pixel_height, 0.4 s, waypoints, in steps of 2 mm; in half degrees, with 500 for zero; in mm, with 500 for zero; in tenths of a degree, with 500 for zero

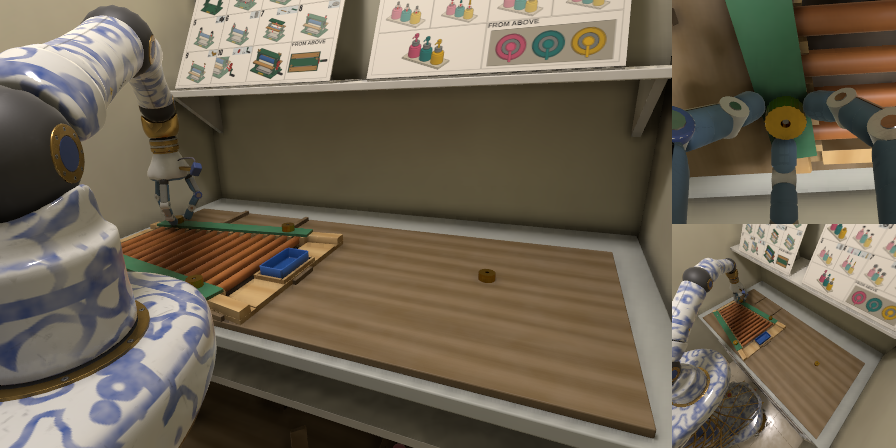R -385 290 964, 0 100 0, -87 0 -49, 29, tips 0 -23 146, 20 11 147, -19 11 147. Base. Camera 1147, -2 32 95, 100 5 0

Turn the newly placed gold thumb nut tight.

R176215428500391500479t500505500i495497500m505497500 B500500500
